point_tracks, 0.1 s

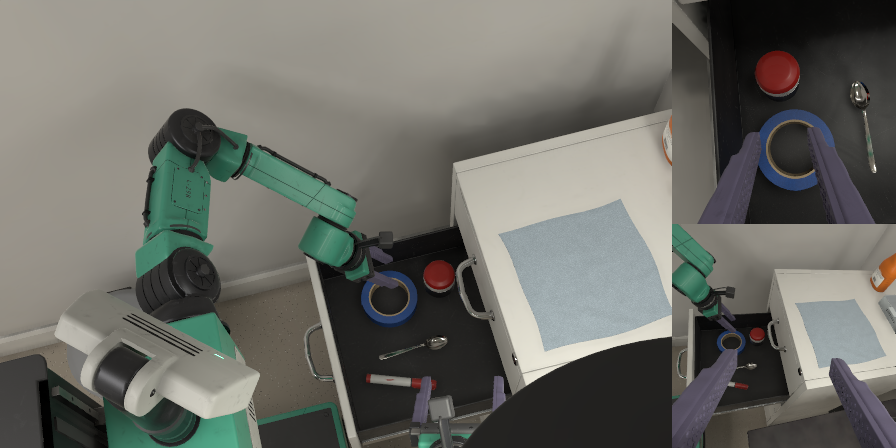R 161 208 1143, 18 -43 89, 97 -5 -22, 80. L 99 89 1693, 53 26 80, 18 89 -41, 40. Camera 2185, -9 -42 -90
0: (454.9, 446.9, 1.037)
1: (422.1, 386.1, 1.154)
2: (500.9, 385.7, 1.132)
10: (354.8, 255.4, 1.597)
11: (391.0, 284.8, 1.681)
12: (384.5, 255.8, 1.705)

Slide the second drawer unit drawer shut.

0: (454.9, 447.0, 1.037)
1: (422.2, 386.1, 1.155)
2: (501.0, 385.8, 1.132)
10: (328.3, 252.7, 1.582)
11: (362.2, 278.2, 1.672)
12: (361.8, 268.2, 1.680)
